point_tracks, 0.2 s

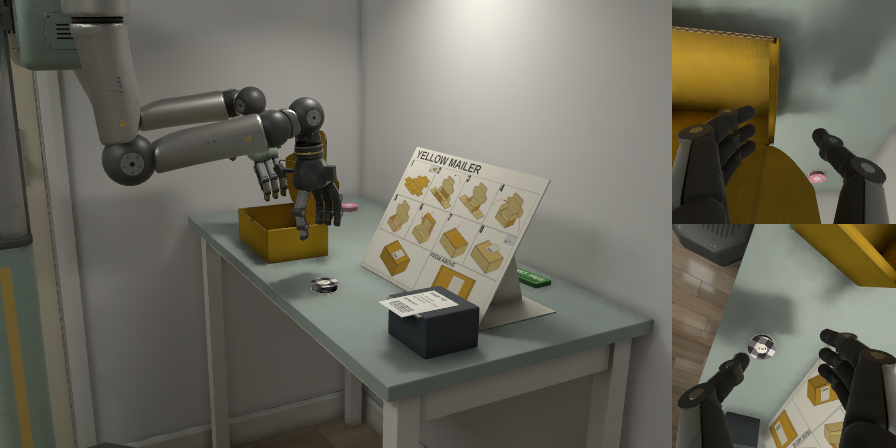R -42 2 1512, 8 95 30, 49 -30 82, 81, tips 0 -50 145, 23 49 147, 0 49 147, -23 48 147. L -176 -92 1864, 17 92 35, -42 -25 87, 66, tips 0 43 145, 23 -41 147, 0 -41 147, -23 -41 146. Base. Camera 526, 0 -96 -27
0: (310.0, 169.2, 1.476)
1: (302.7, 231.2, 1.470)
2: (327.0, 217.0, 1.553)
3: (0.000, -0.050, 0.145)
4: (0.023, 0.049, 0.147)
5: (0.000, 0.049, 0.147)
6: (-0.023, 0.048, 0.147)
10: (259.0, 144.2, 1.822)
11: (262.9, 184.6, 1.901)
12: (273.9, 191.5, 1.826)
13: (0.000, 0.043, 0.145)
14: (0.023, -0.041, 0.147)
15: (0.000, -0.041, 0.147)
16: (-0.023, -0.041, 0.146)
base: (0.000, 0.000, 0.000)

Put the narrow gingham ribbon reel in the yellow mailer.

0: (312.4, 171.8, 1.463)
1: (300.9, 233.8, 1.460)
2: (332.1, 220.9, 1.534)
3: (0.000, -0.051, 0.145)
6: (-0.023, 0.049, 0.147)
10: (255.4, 142.7, 1.851)
11: (258.8, 182.3, 1.934)
12: (270.4, 189.7, 1.853)
13: (0.000, 0.048, 0.145)
14: (0.023, -0.046, 0.147)
15: (0.000, -0.046, 0.147)
16: (-0.023, -0.046, 0.146)
